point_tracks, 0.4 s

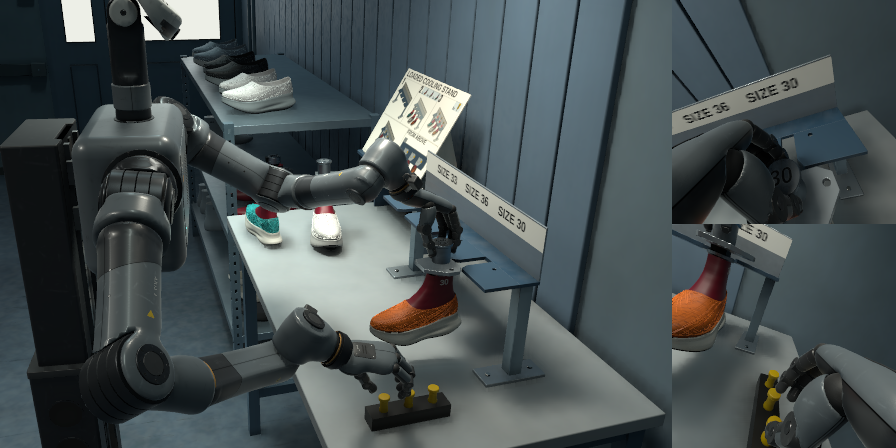R 91 293 1246, 25 75 61, 97 -24 -10, 34, tips 17 22 124, 26 72 125, 6 72 124, -15 72 121. L 213 48 1376, 13 98 16, -84 19 -50, 29, tips 17 -23 123, 26 -69 124, 6 -70 124, -14 -64 121. Base. Camera 834, 2 -92 -38
0: (370.4, 340.1, 1.172)
1: (370.2, 385.2, 1.249)
2: (398.6, 379.0, 1.244)
3: (0.017, 0.022, 0.124)
4: (0.026, 0.072, 0.125)
5: (0.006, 0.072, 0.124)
6: (-0.015, 0.072, 0.121)
10: (433.7, 188.5, 1.357)
11: (430.7, 249.4, 1.363)
12: (449.4, 244.2, 1.388)
13: (0.017, -0.023, 0.123)
14: (0.026, -0.069, 0.124)
15: (0.006, -0.070, 0.124)
16: (-0.014, -0.064, 0.121)
base: (0.000, 0.000, 0.000)

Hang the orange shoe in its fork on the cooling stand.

0: (370.1, 340.0, 1.172)
1: (369.9, 385.1, 1.249)
2: (398.5, 378.8, 1.243)
3: (0.017, 0.022, 0.123)
10: (447.1, 186.9, 1.366)
11: (444.4, 246.6, 1.377)
12: (457.8, 243.6, 1.394)
13: (0.023, -0.060, 0.108)
14: (0.024, -0.048, 0.118)
15: (0.006, -0.058, 0.120)
